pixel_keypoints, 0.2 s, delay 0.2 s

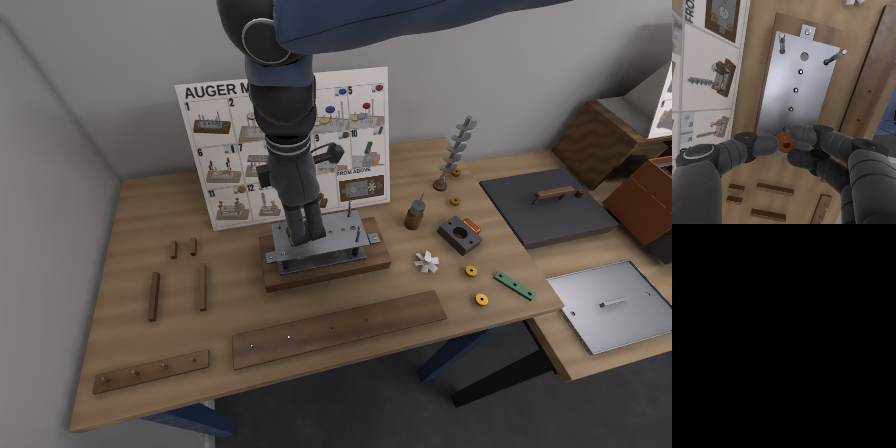R -72 1 577, -4 60 80, 40 74 -54, 10, tips 0 -17 159, 15 15 160, -15 15 160. Base. Camera 588, 4 -60 -80

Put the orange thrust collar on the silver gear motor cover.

R455436517459498509462510518t500503498i500496498m500496498 B500500500
